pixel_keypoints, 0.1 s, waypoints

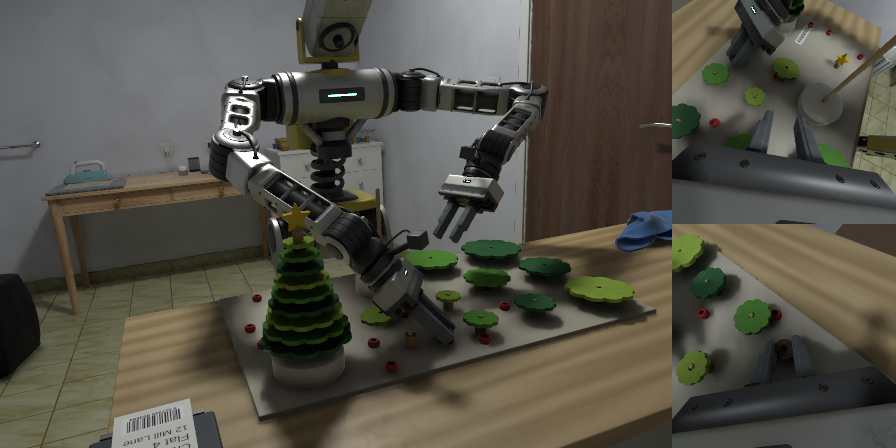R 169 164 746, 73 69 -3, -27 25 -93, 23. L 214 18 924, -52 82 -23, -60 -16 79, 30. Base. Camera 377, -6 -97 -24

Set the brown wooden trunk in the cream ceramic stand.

R549558495606631492606645499 L643438509603506509624515511
